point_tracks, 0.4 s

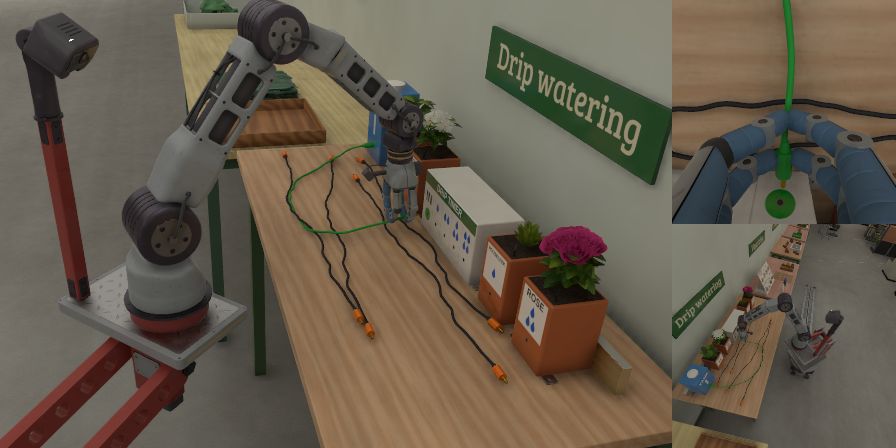R 152 -19 1598, 3 87 49, -29 -47 83, 0, tips 19 -2 146, 18 8 147, -18 12 145, -18 -12 145. Base. Camera 777, 4 -88 -47
0: (398.7, 169.9, 1.539)
1: (399.4, 217.0, 1.590)
2: (396.3, 213.2, 1.607)
3: (0.019, -0.002, 0.146)
4: (0.018, 0.008, 0.147)
5: (-0.018, 0.012, 0.145)
6: (-0.018, -0.012, 0.145)
base: (0.000, 0.000, 0.000)

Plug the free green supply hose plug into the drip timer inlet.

0: (402.9, 169.8, 1.540)
1: (403.4, 216.8, 1.592)
2: (400.3, 213.0, 1.608)
3: (0.019, 0.028, 0.124)
4: (0.018, -0.036, 0.112)
5: (-0.018, -0.029, 0.117)
6: (-0.018, 0.028, 0.118)
